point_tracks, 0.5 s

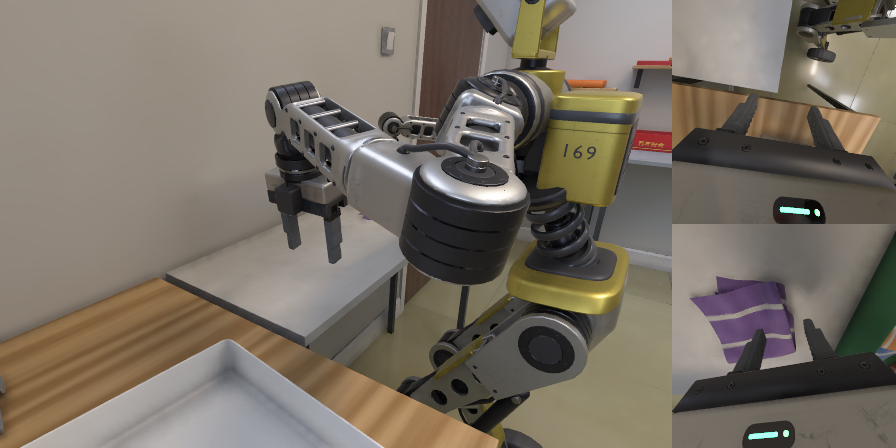R 158 -101 1269, 2 87 50, 17 -49 85, 53. L -34 35 626, 9 87 48, 79 23 -57, 70. Base. Camera 413, 1 -94 -35
0: (388.1, 153.2, 1.209)
1: (385.5, 195.4, 1.238)
2: (386.9, 185.3, 1.300)
10: (302.3, 172.2, 0.568)
11: (336.1, 253.6, 0.600)
12: (291.2, 238.4, 0.651)
base: (0.000, 0.000, 0.000)

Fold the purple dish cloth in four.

0: (388.6, 160.0, 1.219)
1: (386.3, 201.6, 1.248)
2: (386.6, 191.7, 1.309)
10: (302.2, 172.2, 0.568)
11: (336.0, 253.6, 0.600)
12: (291.1, 238.4, 0.651)
